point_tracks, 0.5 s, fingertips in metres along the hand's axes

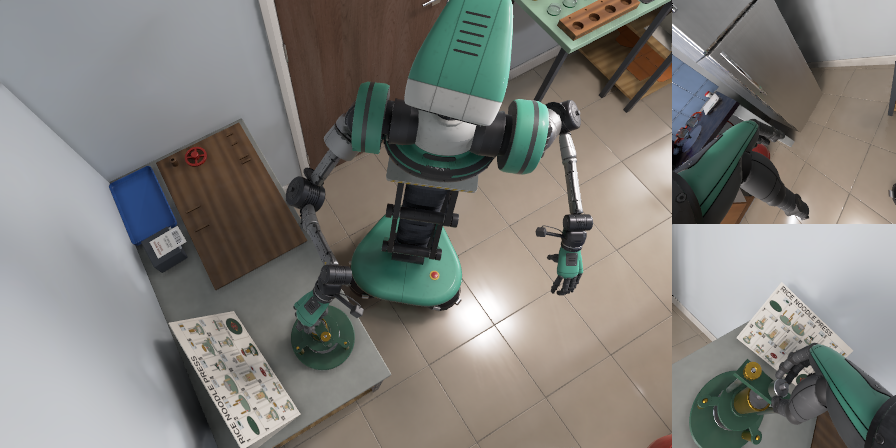R -60 278 1318, 5 38 92, -76 62 -22, 24, tips 14 27 124, 24 65 125, 5 65 125, -10 40 60, -21 39 54. L 710 165 1506, 5 37 93, 1 -93 37, 96, tips 15 12 123, 21 -101 126, 4 -106 126, -13 -107 122, -28 -104 102. Base. Camera 1609, -5 -39 -92
0: (310.1, 311.6, 1.207)
1: (320.0, 315.1, 1.323)
2: (308.4, 325.2, 1.313)
3 thumb: (0.014, 0.027, 0.124)
4 index: (0.024, 0.065, 0.125)
5 middle: (0.005, 0.065, 0.125)
6 ring: (-0.010, 0.040, 0.060)
7 little: (-0.021, 0.039, 0.054)
10: (567.3, 262.8, 1.395)
11: (549.0, 256.5, 1.528)
12: (555.0, 290.9, 1.485)
13 thumb: (0.015, 0.012, 0.123)
14 index: (0.021, -0.101, 0.126)
15 middle: (0.004, -0.106, 0.126)
16 ring: (-0.013, -0.107, 0.122)
17 little: (-0.028, -0.104, 0.102)
base: (0.000, 0.000, 0.000)

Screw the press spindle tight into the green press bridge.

0: (309.5, 311.0, 1.206)
1: (311.8, 311.0, 1.326)
2: (315.6, 328.6, 1.306)
3 thumb: (0.014, 0.023, 0.124)
4 index: (0.025, 0.071, 0.125)
5 middle: (0.005, 0.069, 0.125)
6 ring: (-0.010, 0.040, 0.063)
7 little: (-0.021, 0.039, 0.057)
10: (567.1, 262.6, 1.395)
11: (548.8, 256.4, 1.528)
12: (554.8, 290.7, 1.485)
14 index: (0.021, -0.105, 0.125)
